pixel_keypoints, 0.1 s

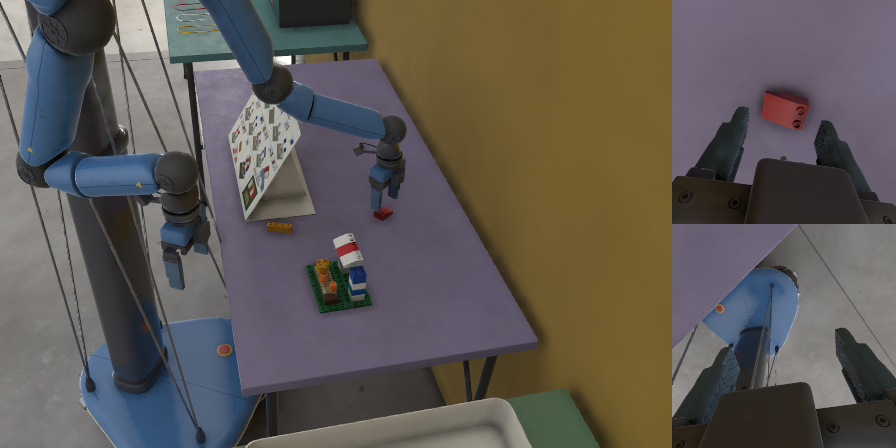R -286 80 1347, -4 76 65, -29 61 -74, 94. L 131 -65 1871, -3 76 65, -65 48 -59, 65. Base. Camera 1969, 4 -76 -65

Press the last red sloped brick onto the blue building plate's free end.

R347489500 L551414504537477504557456503 B500500500
